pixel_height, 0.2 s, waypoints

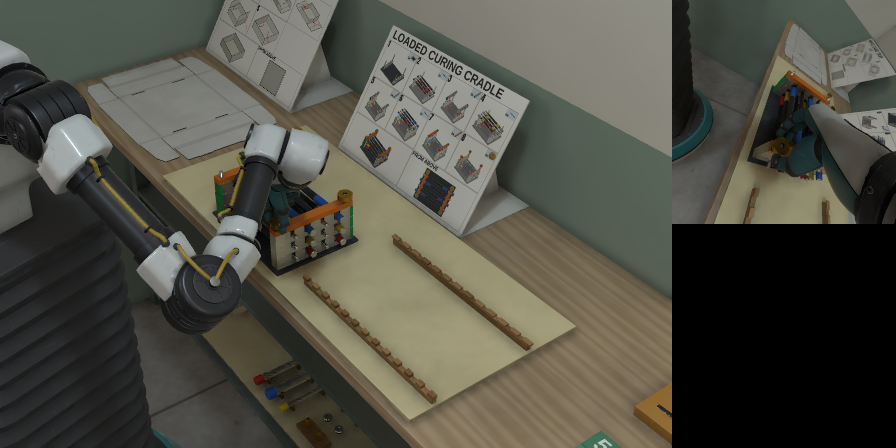R -112 1016 1395, 1 100 0, -42 1 91, 27, tips 15 26 125, 24 68 125, 6 68 125, -10 40 66, -22 39 60. Base. Camera 1138, 0 59 81, 100 0 0

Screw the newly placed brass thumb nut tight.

R276220122500501500495t500500499i500495500m500495500r500500499l501500499 B500500500
